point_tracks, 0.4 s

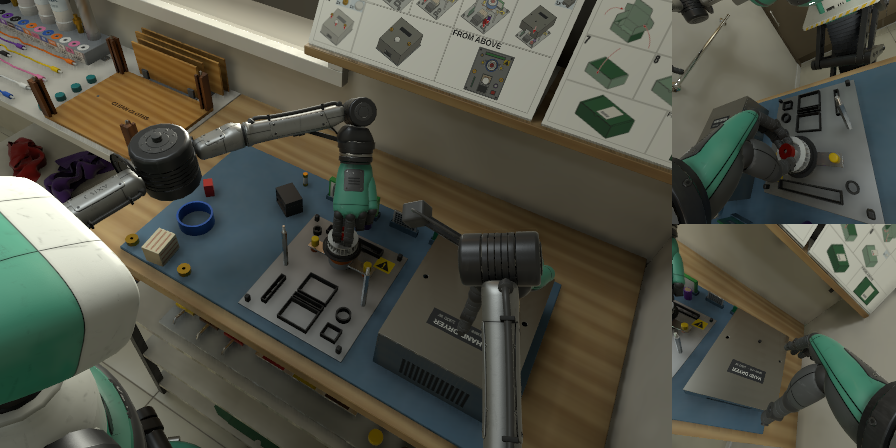R 201 98 663, -3 67 74, 65 -55 52, 96, tips 15 -12 123, 21 106 124, 4 106 125, -13 107 122, -28 104 102. L 13 14 935, -4 67 74, 3 -74 67, 17, tips 15 -30 124, 24 -62 125, 6 -63 125, -10 -43 56, -22 -41 51. Base. Camera 811, 4 -66 -75
0: (512.6, 238.0, 0.574)
1: (463.6, 325.0, 0.632)
2: (506.5, 270.1, 0.693)
3: (0.015, -0.012, 0.123)
4: (0.021, 0.106, 0.124)
5: (0.004, 0.106, 0.125)
6: (-0.013, 0.107, 0.122)
7: (-0.028, 0.104, 0.102)
10: (345.3, 184.1, 0.846)
11: (342.0, 223.0, 0.947)
12: (341.6, 238.0, 0.922)
13: (0.015, -0.030, 0.124)
14: (0.024, -0.062, 0.125)
15: (0.006, -0.063, 0.125)
16: (-0.010, -0.043, 0.056)
17: (-0.022, -0.041, 0.051)
base: (0.000, 0.000, 0.000)

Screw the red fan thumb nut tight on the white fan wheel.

0: (512.8, 238.1, 0.574)
1: (463.7, 325.0, 0.633)
2: (506.7, 270.2, 0.693)
10: (345.7, 184.3, 0.846)
11: (342.4, 221.9, 0.950)
12: (341.9, 239.3, 0.921)
13: (0.016, -0.027, 0.124)
14: (0.024, -0.065, 0.125)
15: (0.006, -0.066, 0.125)
17: (-0.021, -0.041, 0.052)
